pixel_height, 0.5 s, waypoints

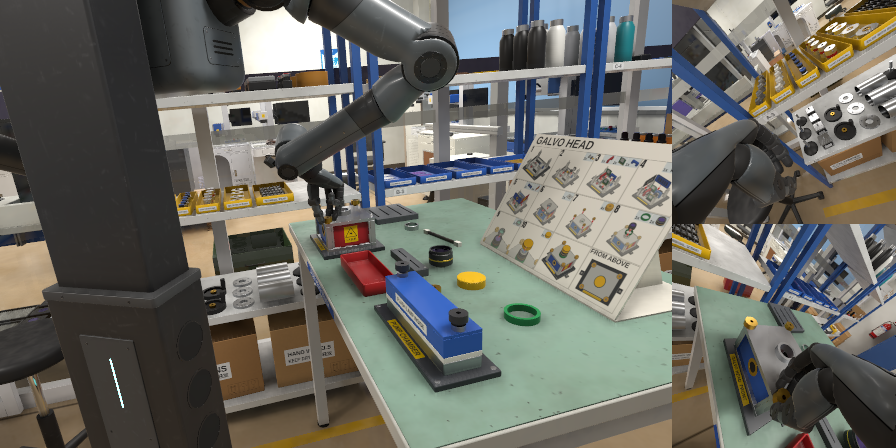R -48 270 1022, 1 100 -1, 63 1 77, 18, tips 17 29 124, 25 64 124, 6 65 124, -13 41 60. L -592 289 1116, 1 100 0, 46 -1 -89, 12, tips 16 -32 123, 25 -61 124, 6 -61 125, -13 -40 67. Base. Camera 377, -2 28 96, 100 8 0

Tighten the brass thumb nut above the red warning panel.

R325215107501477501506t500497500i500504500m500503500r500500501 L133229088t500500500i500500500m500500500r500500500 B500500500
